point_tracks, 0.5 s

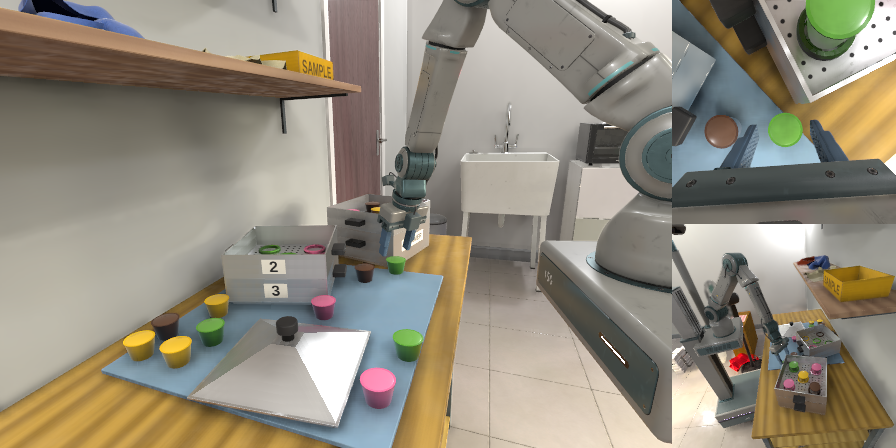R 147 58 918, -11 85 51, 87 -17 47, 63. Camera 382, -4 -96 -27
0: (404.3, 204.0, 0.857)
1: (380.8, 249.8, 0.899)
2: (407.4, 243.1, 0.938)

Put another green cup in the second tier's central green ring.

0: (404.1, 218.1, 0.867)
1: (380.9, 262.9, 0.908)
2: (407.2, 256.0, 0.947)
